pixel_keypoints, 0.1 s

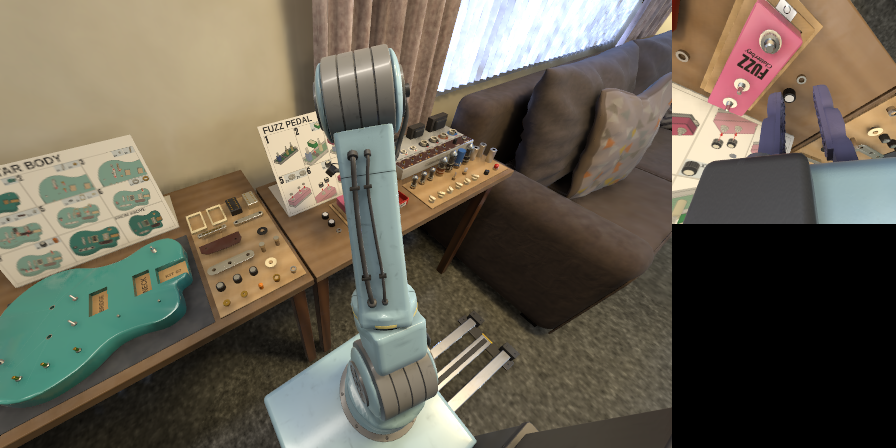R 73 -70 777, 0 69 73, -12 72 -68, 24. Camera 1447, 0 -68 -73

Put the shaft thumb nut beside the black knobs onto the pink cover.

R520420514516463511521478514
